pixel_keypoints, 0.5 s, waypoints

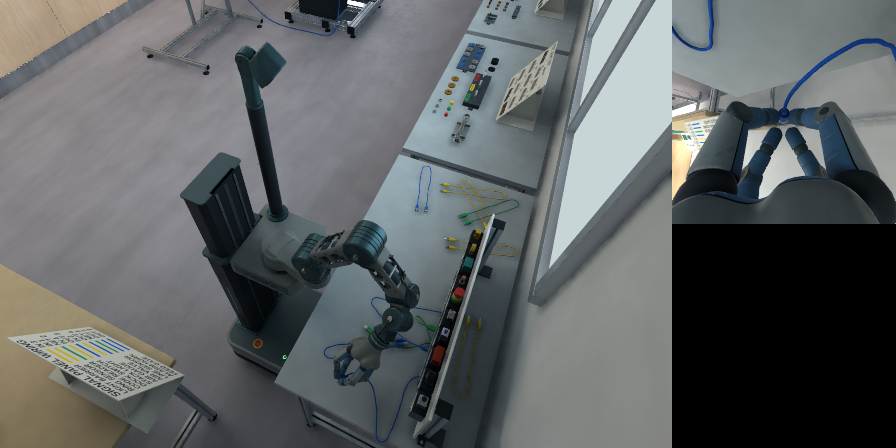R 20 470 1227, -61 74 28, 2 37 -93, 18, tips 0 -20 157, 20 0 157, 0 16 155, -17 0 156. Base. Camera 1385, -1 -59 -81

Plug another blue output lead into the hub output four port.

R540642527527694501532700510t500501499i496500498m500500500r500500500 B500500500
